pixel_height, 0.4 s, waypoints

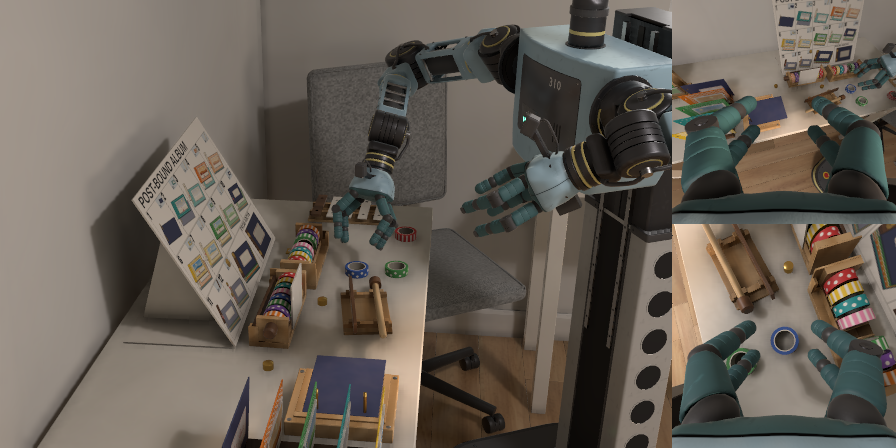R 44 742 1559, -26 80 -54, -90 0 43, 56, tips 19 -36 131, 19 36 131, -19 36 131, -19 -36 131. L 203 497 1138, -79 53 32, 37 0 93, 56, tips 19 36 131, 19 -36 131, -19 -36 131, -19 36 131. Base. Camera 814, 0 42 91, 100 0 0

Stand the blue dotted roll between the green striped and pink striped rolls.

R356247054500500500500t500500500i500500500r500500500 L483207317500500500501t500500500i500500499m500500500r500500500
